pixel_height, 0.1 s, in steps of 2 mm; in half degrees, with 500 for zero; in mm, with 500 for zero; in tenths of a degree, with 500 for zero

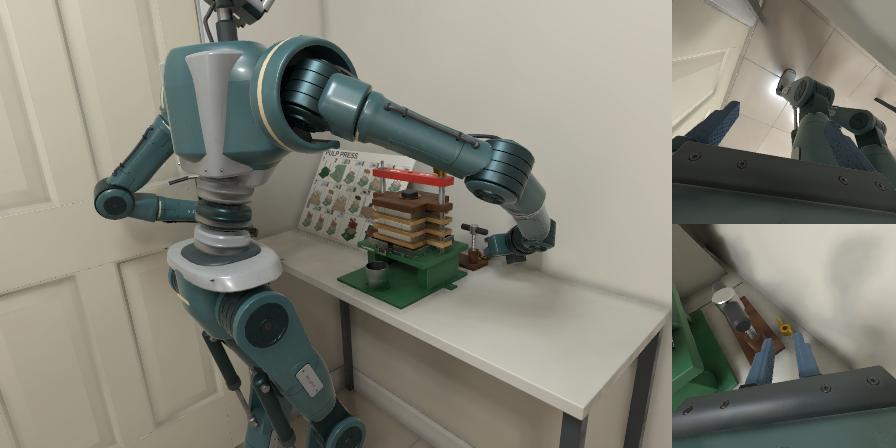R 375 421 1026, -12 51 85, 99 0 14, 26. L -299 524 1143, 4 99 -10, 83 -9 -55, 110. Base. Camera 1239, -2 30 95, 100 7 0

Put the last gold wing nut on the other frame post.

R492250407 L244283358500500500500 B500500500
